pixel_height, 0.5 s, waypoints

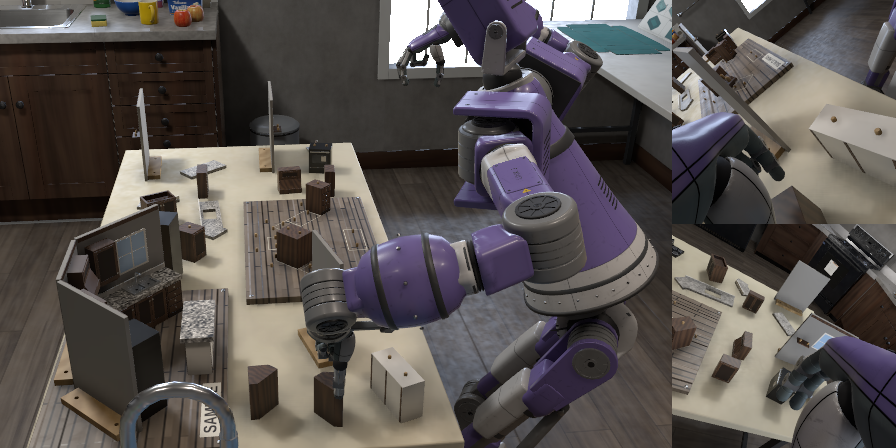R 212 544 1891, 0 100 0, -98 0 20, 60, tips 15 9 124, 23 84 126, 7 84 125, -10 40 66. L 11 745 988, 0 100 0, -2 0 -100, 42, tips 15 -8 125, 15 -85 126, 6 -43 74, -10 -40 67. Base. Camera 831, 0 44 90, 100 -1 0

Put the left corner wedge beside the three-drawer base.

R420079287t500500500i500500500m500500500r500500500 L338384063500500500492t500495500i500507500m500500500r500500500 B500500500
